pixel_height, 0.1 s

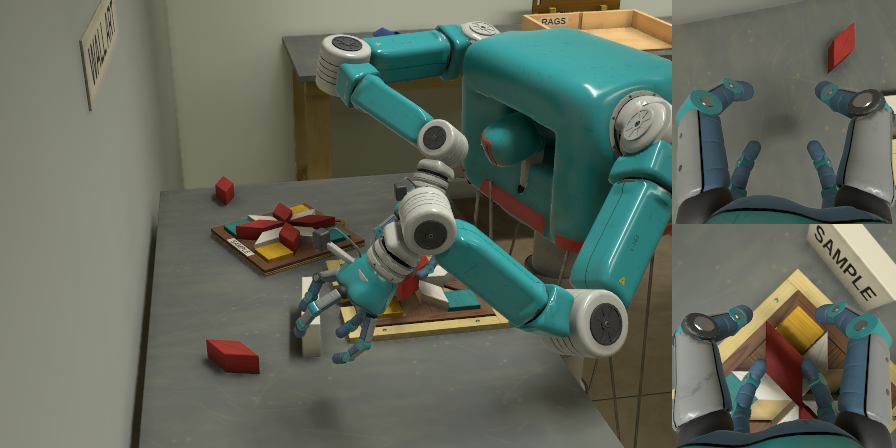R 97 663 1276, -34 82 -46, -23 40 89, 65, tips 0 -45 123, 45 0 123, 0 33 123, -33 0 124. L -30 623 1013, -64 77 5, -50 -46 74, 75, tips 0 45 123, 44 0 123, 0 -44 123, -44 0 123. Base. Camera 759, -1 42 91, 100 2 0

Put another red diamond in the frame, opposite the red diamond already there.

R402267091500500500485t500500500i500500500m500494498r506500499 L322329136500500500501t500500500i500500500m500500500r500500500 B500500500
